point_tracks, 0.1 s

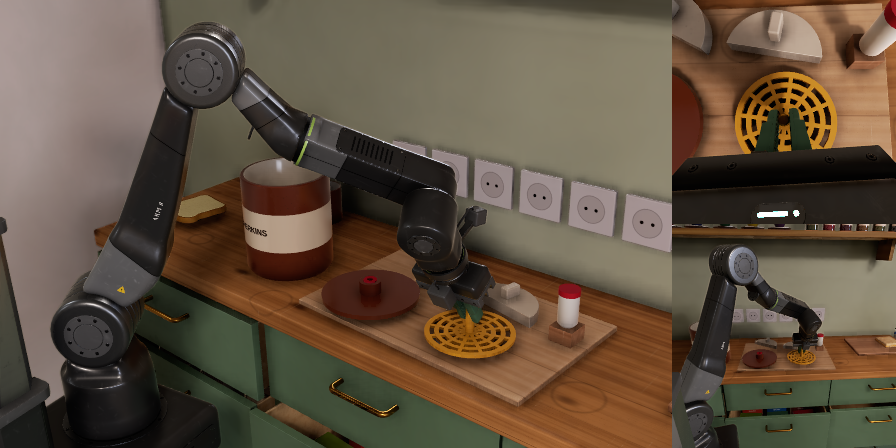R 210 138 1321, 38 61 70, 76 23 -61, 12. Camera 718, -4 -92 -40
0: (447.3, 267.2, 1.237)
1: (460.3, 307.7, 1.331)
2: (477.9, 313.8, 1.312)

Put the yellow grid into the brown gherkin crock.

0: (441.2, 241.1, 1.231)
1: (456.2, 284.4, 1.322)
2: (467.4, 287.7, 1.311)
